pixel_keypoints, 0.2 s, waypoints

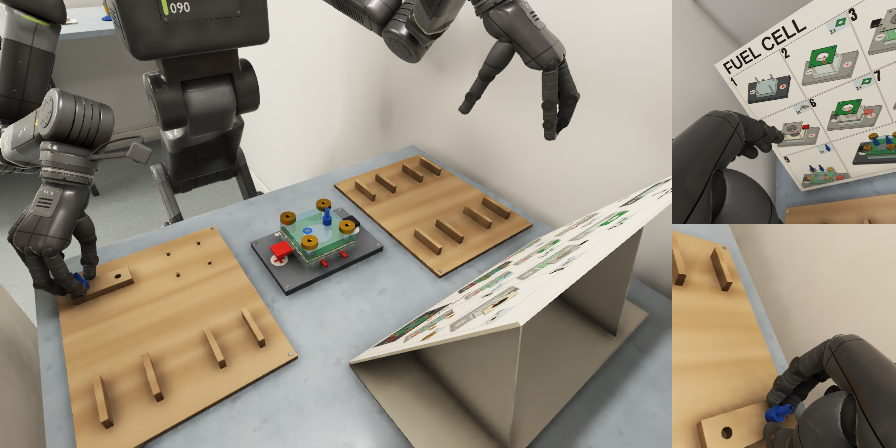R -366 79 540, -4 82 57, -19 56 -81, 13, tips 15 32 124, 24 59 126, 6 60 125, -10 40 66, -22 39 59. L 234 -146 515, -3 77 64, -80 -40 44, 96, tips 15 12 123, 21 -106 124, 4 -106 125, -13 -107 122, -28 -105 102. Base. Camera 446, 3 -77 -64

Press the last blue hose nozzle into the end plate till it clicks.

R213475501251574490241588509t501507499i500496500m500496500r500500500l500500500 L703195501629323501714359501t500500500i500500500m500500501r500501500l500500500 B500500500
